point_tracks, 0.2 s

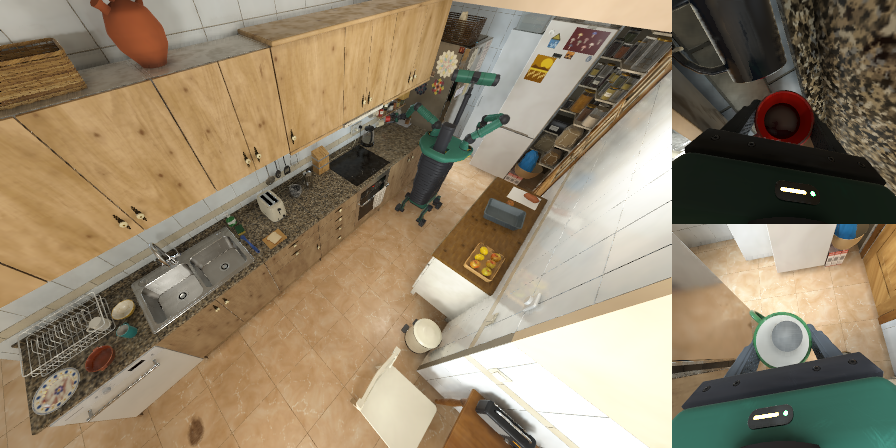R 1725 -1103 2682, 36 18 91, 77 50 -40, 72. L 705 -1428 3052, -83 -8 55, -1 99 12, 79. Base. Camera 1690, 0 -61 -80
0: (481.4, 125.1, 2.572)
1: (475.2, 129.6, 2.700)
2: (483.1, 132.2, 2.663)
10: (395.4, 116.6, 2.986)
11: (386.6, 122.0, 3.058)
12: (386.9, 114.4, 3.046)
base: (0.000, 0.000, 0.000)

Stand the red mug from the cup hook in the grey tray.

0: (481.5, 125.0, 2.571)
1: (475.6, 129.7, 2.698)
2: (482.7, 132.0, 2.664)
10: (395.4, 116.2, 2.988)
11: (386.6, 121.4, 3.057)
12: (386.8, 114.6, 3.051)
